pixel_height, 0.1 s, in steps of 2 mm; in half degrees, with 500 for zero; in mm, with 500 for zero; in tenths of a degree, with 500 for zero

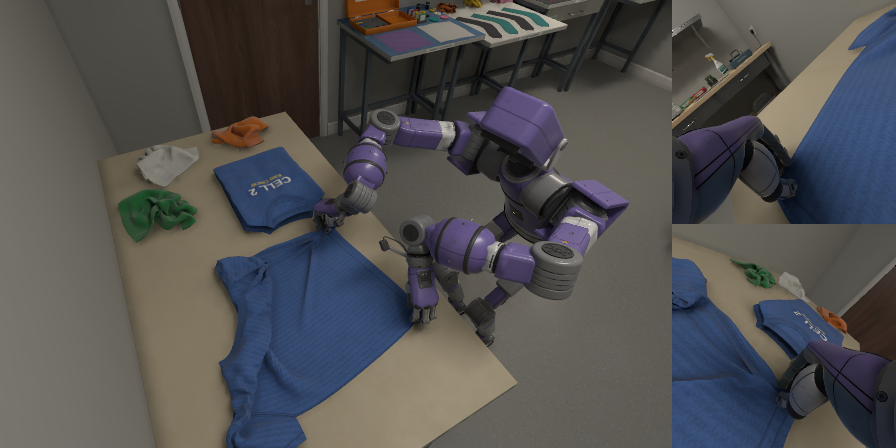R -19 868 792, -2 100 1, -75 -2 66, 1, tips 15 41 122, 20 57 124, 4 58 124, -13 56 122. L 213 869 511, 1 100 -2, -18 3 98, 21, tips 15 -26 124, 21 -60 126, 4 -64 125, -13 -62 122. Base. Camera 1697, 1 73 69, 100 -2 0

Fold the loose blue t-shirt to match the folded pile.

R326226418500500500499t504529484i501481492m501491496r500498500 L415310418500500500490t500495500i500507499m500505500r500506500
